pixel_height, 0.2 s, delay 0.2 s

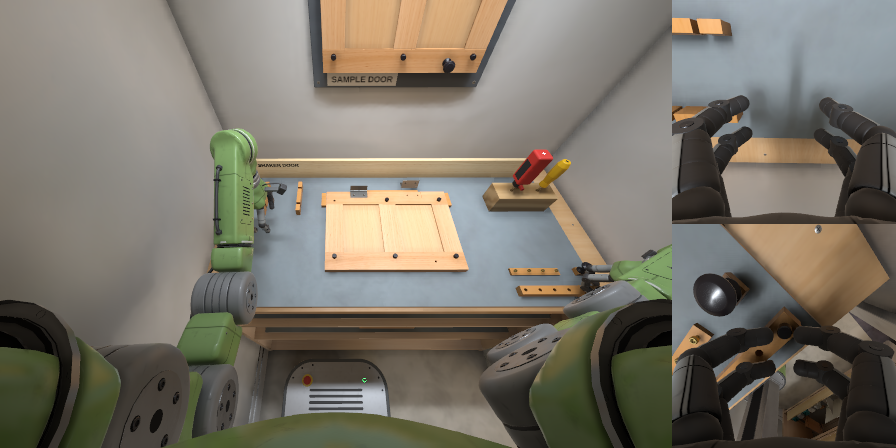R 711 670 221, 0 100 0, 71 0 -71, 17, tips 18 -16 131, 18 16 131, -18 17 130, -18 -17 130. L -218 605 431, 0 100 0, 0 0 -100, 69, tips 19 42 147, 18 -43 146, -18 -43 147, -18 42 146. Base. Head 0 56. Camera 707, 0 83 56, 100 0 0

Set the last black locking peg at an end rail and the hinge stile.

R593293029499500500499t500500500i500500500m500500501r500500500 L262216102500500500500t500500500i500500500m500500500r500500500 B500500500
